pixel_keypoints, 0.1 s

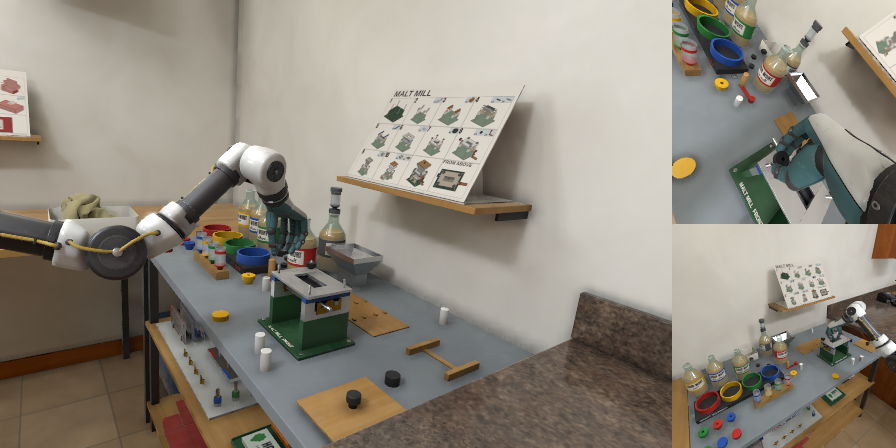R -133 57 984, -9 98 20, 42 -14 90, 18, tips 15 29 124, 21 60 126, 4 63 126, -13 55 122, -28 57 109. Base. Camera 471, 8 -97 -22

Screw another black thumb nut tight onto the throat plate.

R446468502441544508445541495t501513496i499492498m500495498r500501500l500500500 B500500500
